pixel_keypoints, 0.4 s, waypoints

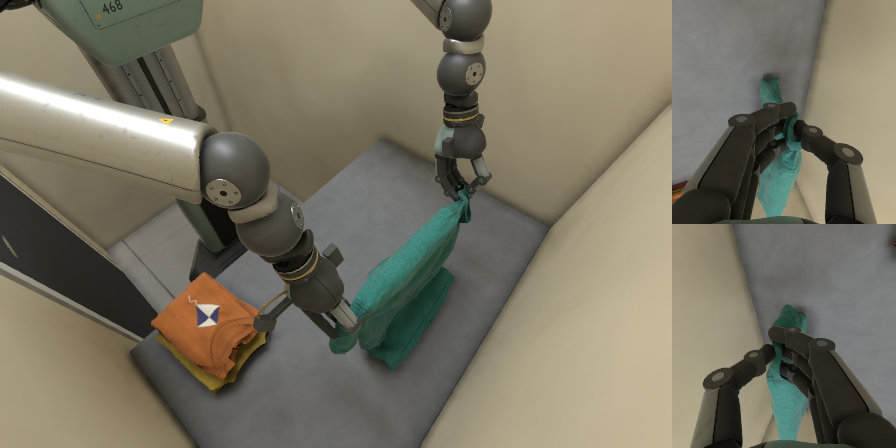R 5 156 523, 35 67 65, -66 -32 68, 1, tips 0 -19 142, 23 -7 143, 0 0 146, -23 -7 143. L 259 -71 668, 22 79 57, 69 29 -67, 2, tips 0 18 143, 23 4 144, 0 -2 147, -23 6 144. Base. Camera 785, -2 -57 -82

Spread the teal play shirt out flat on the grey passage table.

R459571588490632580485626572t500506498i500500500m500493497r500499500 L602375564607452562601450555t500492497i500500500m500509496r500501499 B500500500
